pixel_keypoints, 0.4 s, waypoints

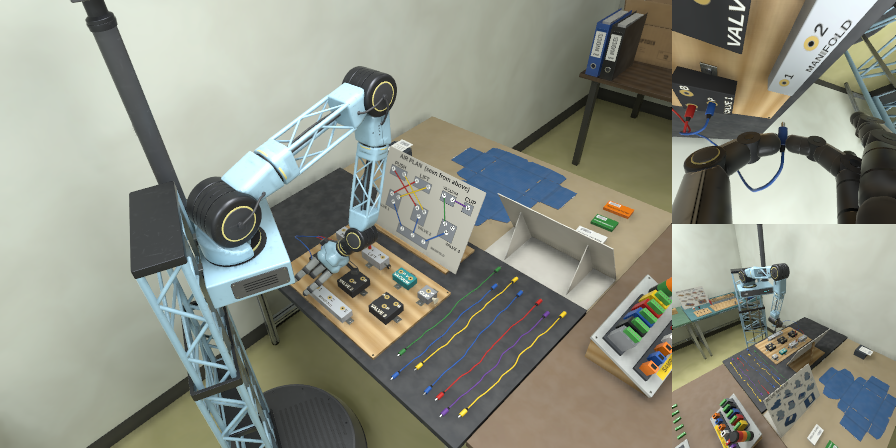R -78 159 1751, -57 43 70, -44 56 -70, 5, tips 0 -16 158, 30 95 176, 0 12 161, -30 95 176. Camera 1393, -11 -75 -66

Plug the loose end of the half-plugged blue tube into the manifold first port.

R497563514480580512479584516t500512492i500500500m500479486r500500500
